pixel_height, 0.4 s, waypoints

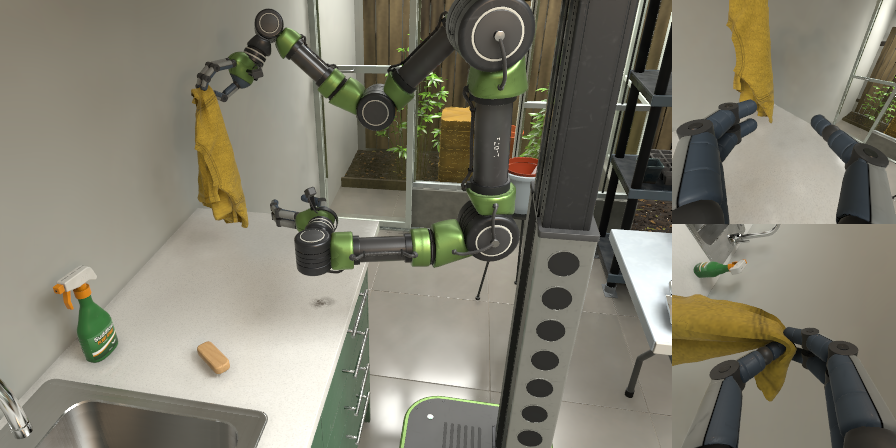R -336 362 1313, -73 20 -66, -11 -98 -17, 0, tips 0 -5 141, 12 8 144, -12 7 144. L -132 596 1140, -54 4 84, 84 0 54, 60, tips 0 39 146, 12 -38 147, -12 -38 147. Base. Camera 994, -2 50 87, 100 5 0

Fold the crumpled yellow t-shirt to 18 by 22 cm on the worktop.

R211086635500474510500t500521487i500481490m500481490 L288203399500504500500t500500500i500500500m500500500 B500500500
